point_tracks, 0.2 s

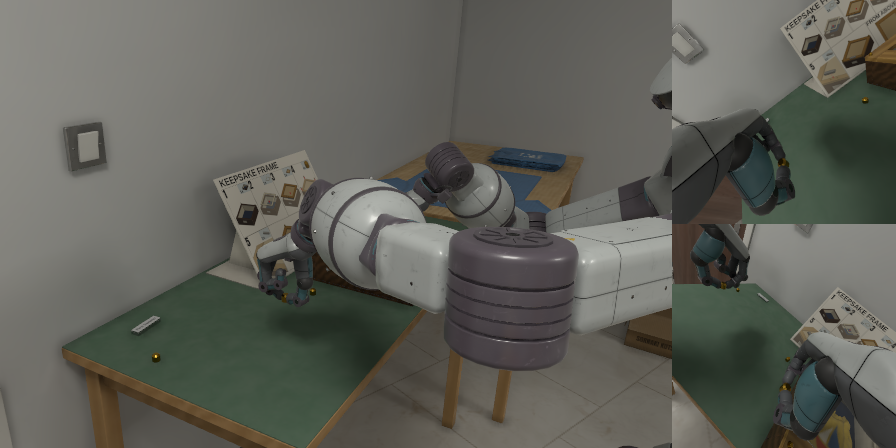R 121 81 1275, -3 94 33, -97 -10 21, 3, tips 24 41 133, 27 72 135, 9 56 79. L -102 151 1076, -4 94 35, 82 23 -52, 3, tips 25 -41 133, 27 -73 135, 9 -56 78. Base. Camera 637, 3 -94 -34
0: (390.8, 208.6, 1.235)
1: (392.6, 258.8, 1.273)
2: (382.7, 257.7, 1.278)
3: (0.024, 0.041, 0.133)
4: (0.027, 0.072, 0.135)
5: (0.009, 0.056, 0.079)
10: (282.9, 243.9, 1.035)
11: (286.8, 302.9, 1.070)
12: (277.8, 299.4, 1.082)
13: (0.025, -0.041, 0.133)
14: (0.027, -0.073, 0.135)
15: (0.009, -0.056, 0.078)
base: (0.000, 0.000, 0.000)

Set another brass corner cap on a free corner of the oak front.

0: (398.5, 204.3, 1.257)
1: (399.7, 253.8, 1.295)
2: (391.2, 252.9, 1.299)
3: (0.025, 0.045, 0.132)
4: (0.027, 0.068, 0.133)
10: (300.4, 236.5, 1.058)
11: (303.7, 294.4, 1.094)
12: (295.8, 291.4, 1.105)
13: (0.025, -0.045, 0.131)
14: (0.028, -0.068, 0.133)
